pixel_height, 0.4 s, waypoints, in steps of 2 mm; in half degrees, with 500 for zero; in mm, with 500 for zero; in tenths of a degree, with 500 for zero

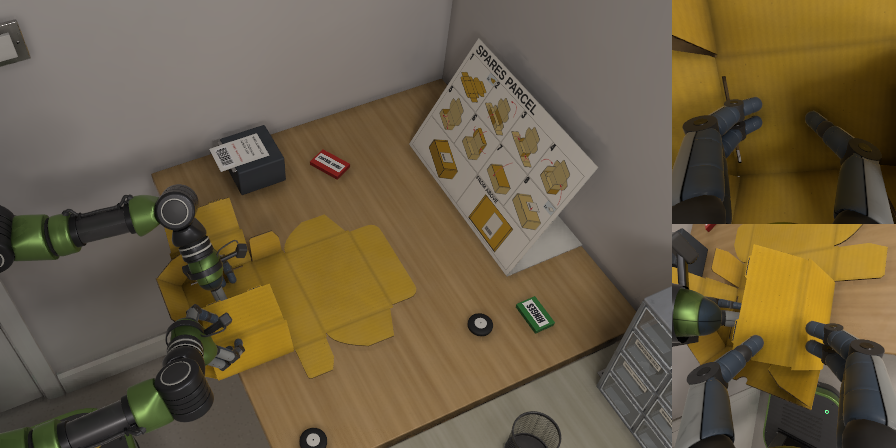R -209 1262 758, 30 74 60, 60 35 -72, 46, tips 0 -32 145, 12 32 147, -12 31 147. L -216 1339 897, 26 96 11, 25 5 -97, 47, tips 0 33 145, 12 -32 147, -12 -32 146. Base. Camera 2121, 0 78 63, 100 0 0

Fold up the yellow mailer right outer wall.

R236363439489498496503t500497500i500501500m500501500 L228295385501500501507t500506501m500499502 B500500500
